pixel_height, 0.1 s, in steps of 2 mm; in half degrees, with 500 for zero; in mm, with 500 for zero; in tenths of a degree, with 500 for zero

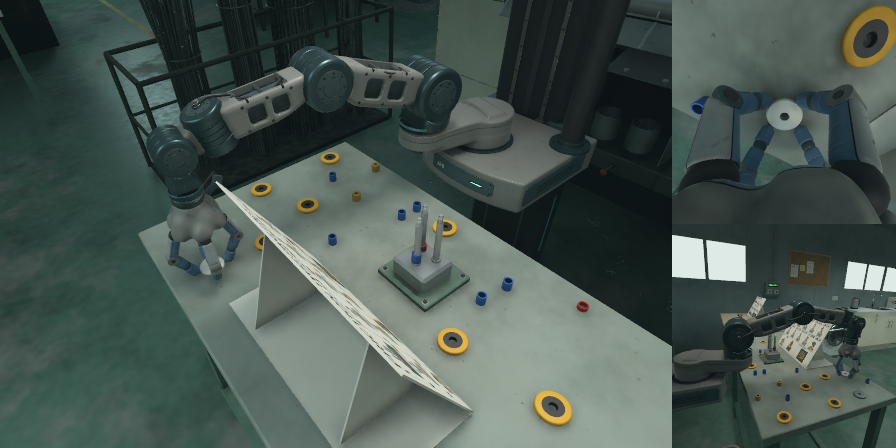R -297 636 641, 0 100 0, 48 0 -88, 50, tips 0 -34 157, 35 0 157, 0 35 157, -35 0 157. Base. Camera 1503, -4 65 76, 100 6 0

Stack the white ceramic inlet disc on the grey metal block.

R210261433500500500484t500503499i496500499m500496499r505500499 B500500500
